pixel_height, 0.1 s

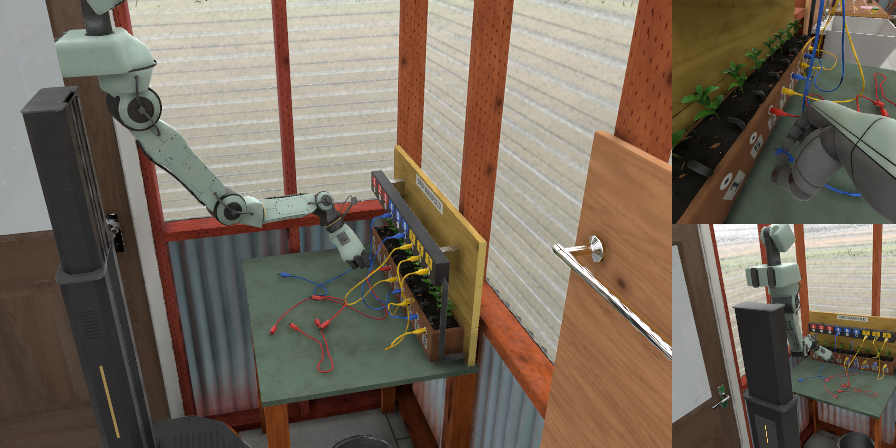R 83 1060 1803, 45 84 31, 27 21 -94, 0, tips 25 42 129, 25 66 131, 8 54 76, -14 52 67. Base. Camera 1121, -1 45 89, 100 2 0

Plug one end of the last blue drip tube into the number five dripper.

R372262060500506502500t501523487i505478484m500499501r500500500 B500500500
